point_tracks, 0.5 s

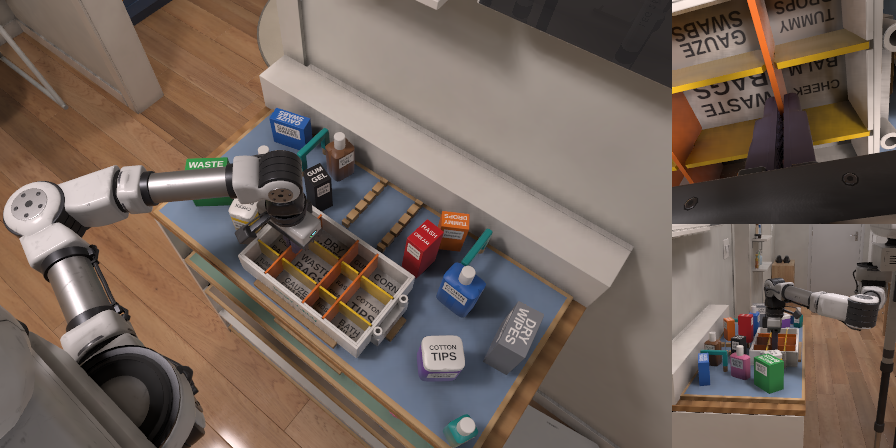R -80 40 958, 2 50 86, -77 -54 33, 3. Base. Camera 908, -3 -51 -86
0: (286.8, 210.9, 0.854)
1: (297.9, 246.9, 0.954)
2: (289.0, 240.4, 0.962)
base: (0.000, 0.000, 0.000)

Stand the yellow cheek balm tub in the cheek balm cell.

0: (286.1, 208.2, 0.847)
1: (307.7, 252.5, 0.938)
2: (278.4, 230.8, 0.963)
